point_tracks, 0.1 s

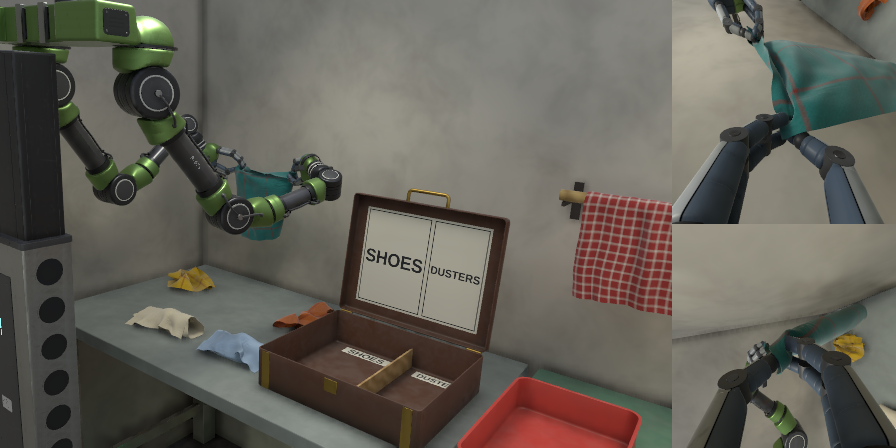R -144 -167 1946, -52 9 85, 12 99 -4, 0, tips 0 -2 145, 12 6 148, -12 5 147. L -340 -209 2079, 95 32 7, -32 86 41, 0, tips 0 5 145, 12 -4 148, -12 -3 147. Base. Camera 1532, 5 -97 -23
0: (309.4, 166.7, 1.845)
1: (291.6, 170.0, 1.947)
2: (292.3, 175.9, 1.946)
3: (0.000, -0.002, 0.145)
4: (0.012, 0.006, 0.148)
5: (-0.012, 0.005, 0.147)
10: (207.3, 153.6, 2.071)
11: (239.0, 167.0, 2.083)
12: (240.4, 161.9, 2.075)
13: (0.000, 0.005, 0.145)
14: (0.012, -0.004, 0.148)
15: (-0.012, -0.003, 0.147)
base: (0.000, 0.000, 0.000)

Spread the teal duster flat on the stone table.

0: (308.9, 173.7, 1.849)
1: (291.2, 176.7, 1.952)
2: (291.9, 182.6, 1.951)
3: (0.000, 0.012, 0.138)
4: (0.012, -0.006, 0.142)
5: (-0.012, -0.005, 0.142)
10: (207.2, 159.9, 2.075)
11: (238.8, 173.3, 2.088)
12: (240.2, 168.2, 2.080)
13: (0.000, -0.008, 0.139)
14: (0.012, 0.010, 0.141)
15: (-0.012, 0.008, 0.141)
